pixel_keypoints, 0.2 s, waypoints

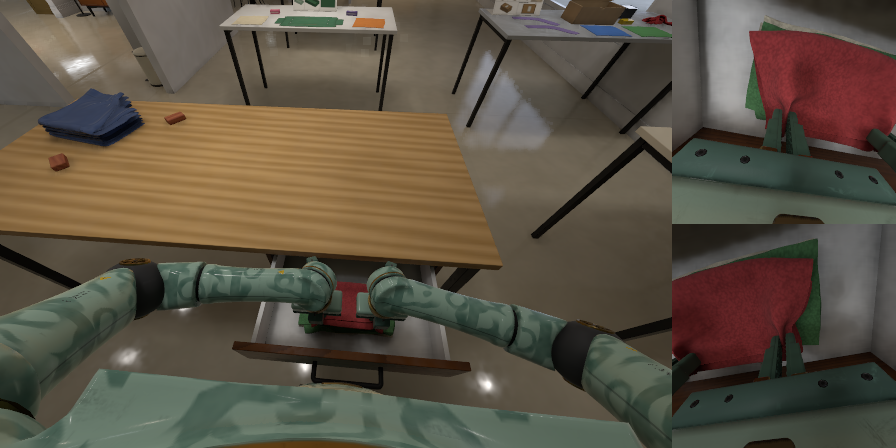R 103 242 633, 0 55 84, 100 6 -4, 8. L -41 233 639, 1 55 83, 100 5 -5, 8. Base. Camera 1421, 0 -60 -80

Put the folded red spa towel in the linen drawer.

R545619503534637502541638503 L480611503488632503480630502 B500500500
